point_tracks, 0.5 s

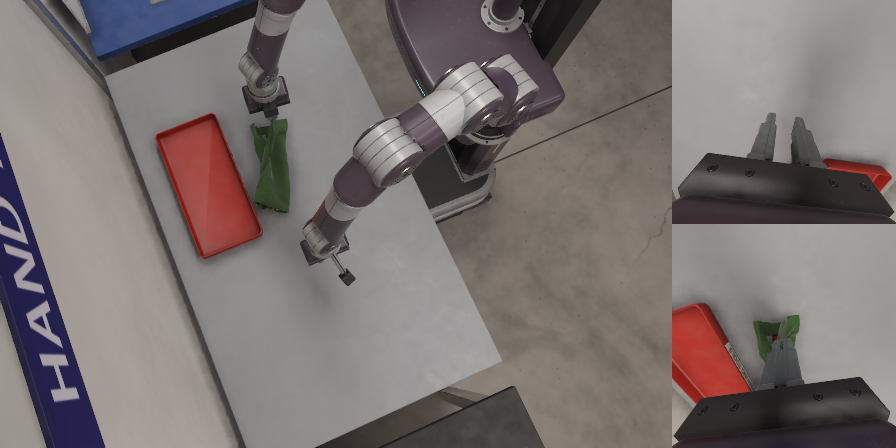R -154 -264 1452, 1 22 98, 96 -28 5, 2. L -23 67 1399, 1 22 98, -92 38 -7, 25. Base. Camera 1462, -1 -22 -98
0: (263.9, 89.6, 1.335)
1: (265.6, 112.7, 1.452)
2: (274.5, 110.3, 1.453)
10: (323.4, 242.8, 1.282)
11: (316.1, 256.2, 1.398)
12: (334.1, 248.7, 1.401)
base: (0.000, 0.000, 0.000)

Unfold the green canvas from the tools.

0: (279.6, 73.6, 1.315)
1: (280.5, 98.4, 1.431)
2: (288.8, 96.1, 1.432)
10: (323.5, 242.7, 1.282)
11: (316.2, 256.1, 1.397)
12: (334.2, 248.7, 1.401)
